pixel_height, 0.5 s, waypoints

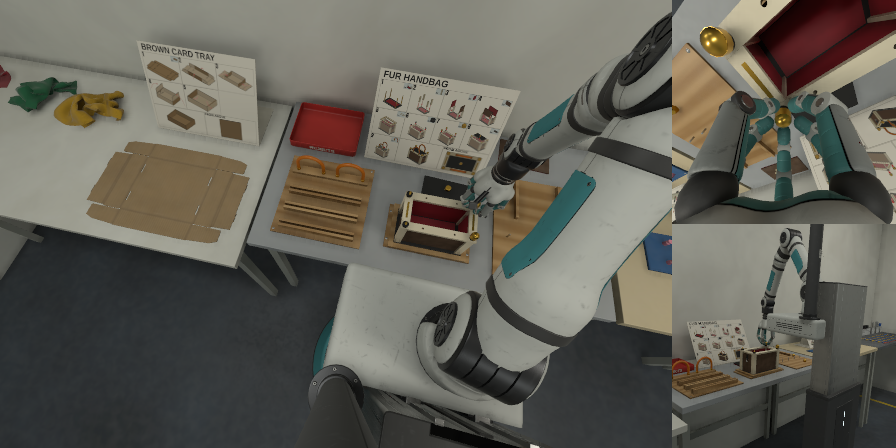R 403 784 399, 0 100 0, 19 0 98, 27, tips 0 -22 147, 21 -7 146, 12 17 146, -13 18 147, -21 -7 146. Base. Camera 938, 0 92 39, 100 0 0

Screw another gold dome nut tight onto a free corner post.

R476202153500382500501t500500500i500500500m500500500r500500500l500500500
